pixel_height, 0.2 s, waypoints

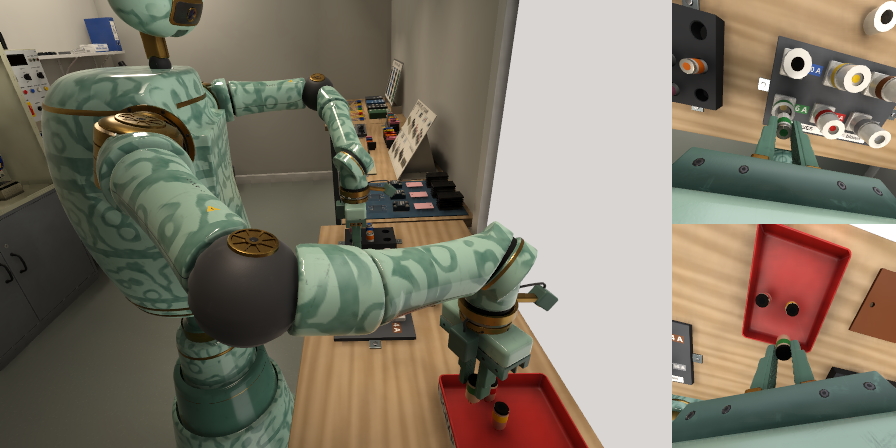R 172 453 360, 0 100 0, 45 0 -89, 20. L 23 459 780, 0 100 0, -3 0 -100, 19. Base. Camera 563, -3 46 89, 100 6 0

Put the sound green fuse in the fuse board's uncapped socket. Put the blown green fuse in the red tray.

R472394082501498500480 L356248086500499500481 B500500500
